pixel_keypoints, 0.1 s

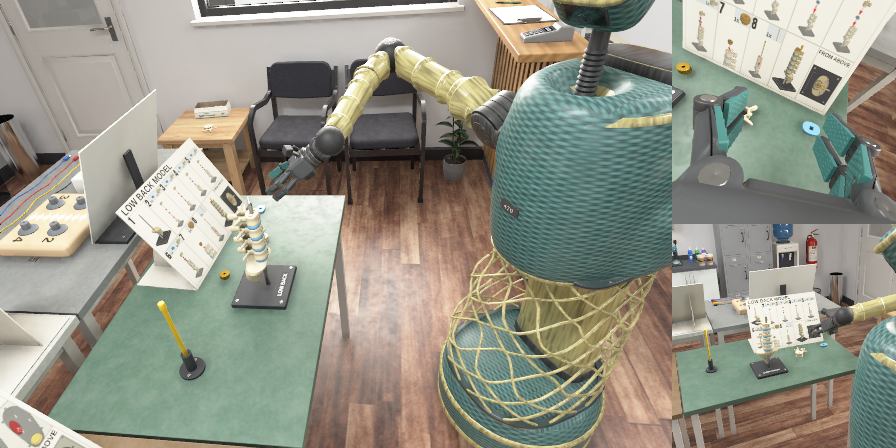R -192 -120 1365, -76 54 37, -3 -59 80, 85. Base. Camera 860, -8 -80 -60

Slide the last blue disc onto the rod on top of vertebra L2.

R460411534431455536436430533 B500500500
